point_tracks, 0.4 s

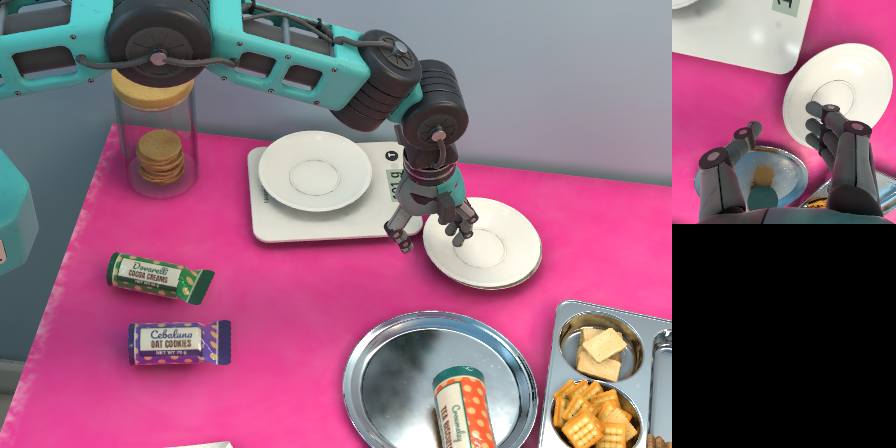R 114 14 1373, 6 62 78, 92 -34 20, 44, tips 0 -30 122, 19 28 123, 0 29 123, -19 29 123. Camera 1090, 5 -67 -74
0: (428.4, 169.5, 1.279)
1: (404.3, 243.1, 1.367)
2: (451.8, 225.4, 1.379)
3: (0.000, -0.030, 0.122)
4: (0.019, 0.028, 0.123)
5: (0.000, 0.029, 0.123)
6: (-0.019, 0.029, 0.123)

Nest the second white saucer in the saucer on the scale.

0: (439.4, 179.7, 1.288)
1: (415.3, 252.5, 1.375)
2: (463.1, 234.6, 1.387)
3: (0.000, -0.031, 0.121)
4: (0.019, 0.029, 0.123)
5: (0.000, 0.028, 0.124)
